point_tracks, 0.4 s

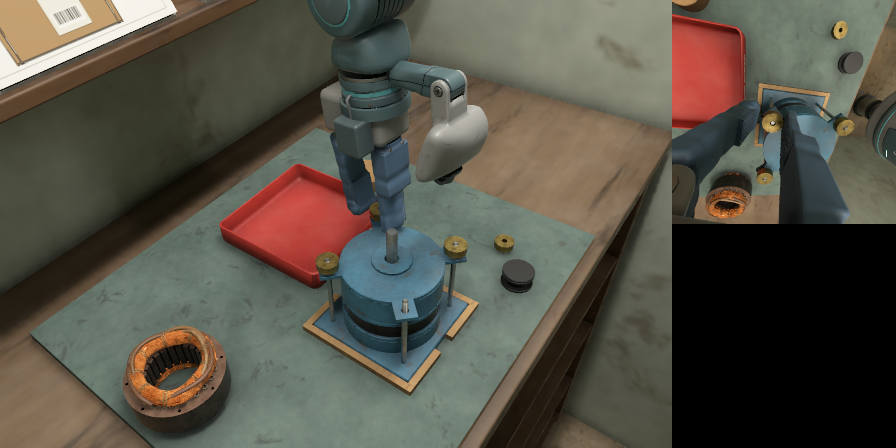R 60 -9 641, 15 80 59, 68 34 -65, 31. Camera 545, -6 -74 -66
0: (376.6, 117.4, 0.571)
1: (371.7, 207.0, 0.658)
2: (405.9, 222.4, 0.625)

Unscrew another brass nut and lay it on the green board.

0: (379.0, 116.4, 0.571)
1: (380.6, 204.4, 0.659)
2: (376.1, 229.9, 0.618)
